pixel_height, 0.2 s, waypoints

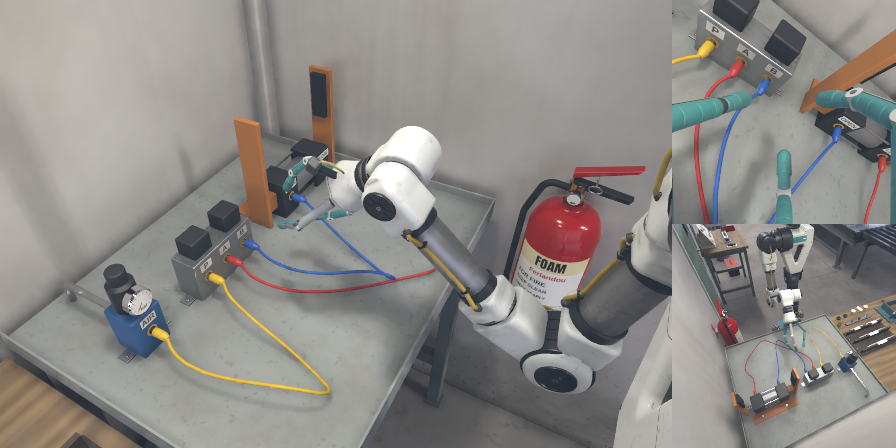R -90 587 732, -63 64 44, 49 -11 87, 69, tips 0 -41 200, 35 20 200, -35 20 200. Base. Camera 763, -2 65 76, 100 2 0

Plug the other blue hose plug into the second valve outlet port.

done
